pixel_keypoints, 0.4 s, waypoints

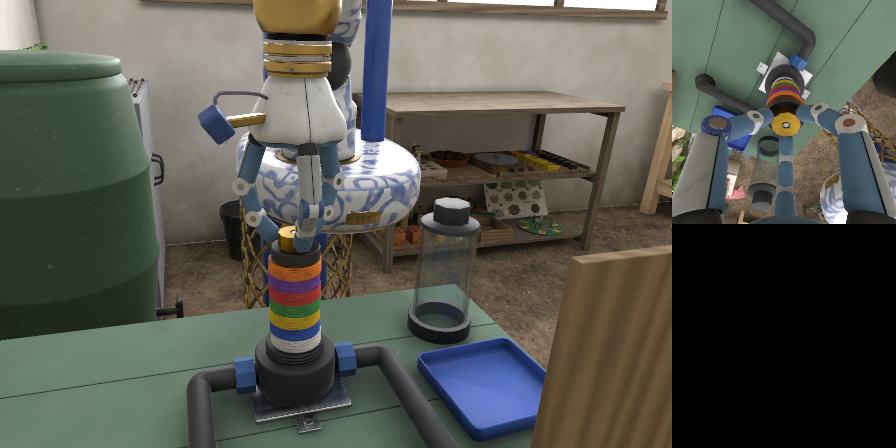R -39 5 510, -3 93 37, -30 -36 88, 32, tips 0 -22 145, 23 11 146, -19 14 146. Base. Camera 386, 3 -93 -37

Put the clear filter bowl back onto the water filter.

R480265500508467496451439502t500486501i509508501m487505500 B500500500
